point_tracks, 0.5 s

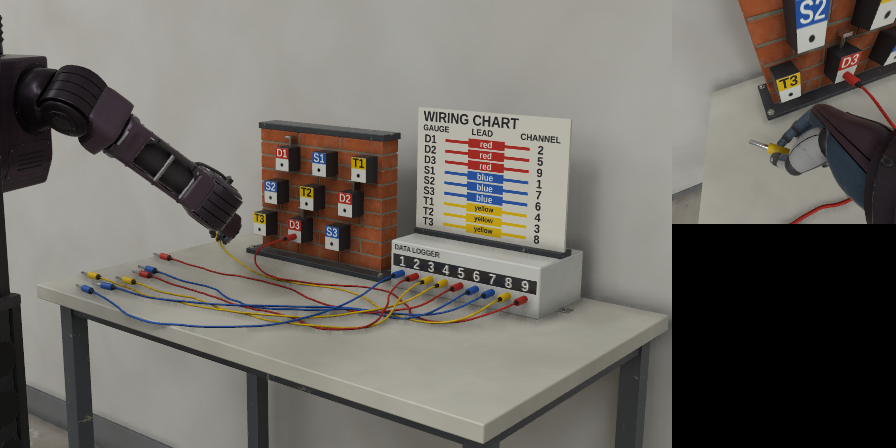R -263 26 2207, -36 55 76, 93 23 28, 3, tips 13 29 104, 13 50 105, 6 37 53, -8 35 48, -18 35 43. Base. Camera 561, 0 -98 -22
0: (233.2, 204.5, 2.116)
1: (213.1, 233.3, 2.204)
2: (222.8, 235.6, 2.210)
3: (0.013, 0.029, 0.104)
4: (0.013, 0.050, 0.105)
5: (0.006, 0.037, 0.053)
6: (-0.008, 0.035, 0.048)
7: (-0.018, 0.035, 0.043)
base: (0.000, 0.000, 0.000)

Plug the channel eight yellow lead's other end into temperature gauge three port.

0: (237.4, 207.4, 2.061)
1: (219.2, 223.6, 2.165)
2: (226.2, 229.5, 2.166)
3: (0.015, 0.047, 0.097)
4: (0.016, 0.033, 0.098)
5: (0.006, 0.038, 0.054)
6: (-0.009, 0.036, 0.048)
7: (-0.018, 0.034, 0.043)
